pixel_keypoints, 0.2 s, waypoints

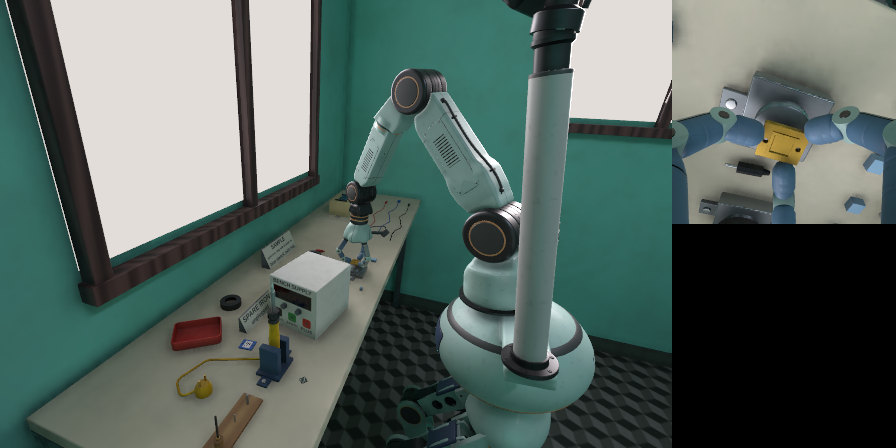R 69 133 1123, -4 93 36, -51 29 -81, 33, tips 0 -24 132, 22 12 133, -21 12 132. Base. Camera 1343, 4 -93 -36

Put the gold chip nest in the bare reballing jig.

R521510502521555496516561507t500503498i493495496m507500497 B500500500
